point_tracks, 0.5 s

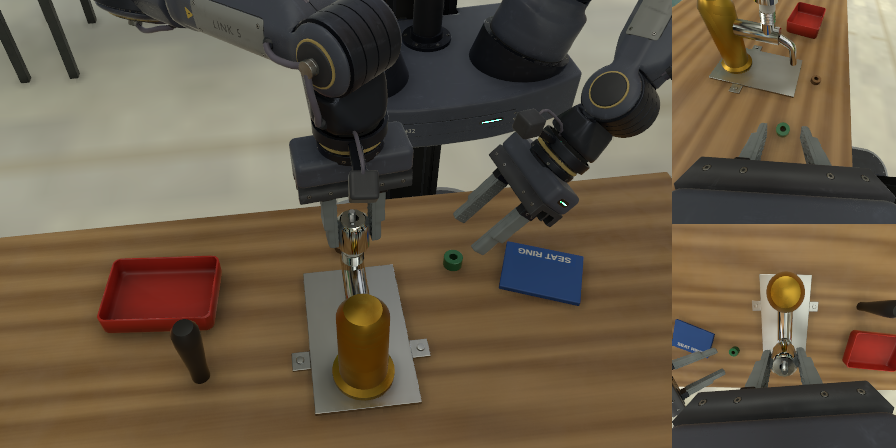R 19 7 678, 4 69 73, -98 18 -11, 35. L 175 6 801, -65 64 41, -27 -70 66, 47. Camera 658, -4 -68 -73
0: (349.4, 142.2, 0.591)
1: (377.2, 224.7, 0.681)
2: (327.2, 233.8, 0.675)
10: (547.3, 163.0, 0.752)
11: (462.4, 209.4, 0.823)
12: (484.3, 246.6, 0.779)

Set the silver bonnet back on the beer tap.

0: (348.2, 143.4, 0.593)
1: (371.5, 226.3, 0.683)
2: (330.8, 233.7, 0.678)
10: (547.1, 163.2, 0.752)
11: (462.2, 209.5, 0.824)
12: (484.1, 246.7, 0.779)
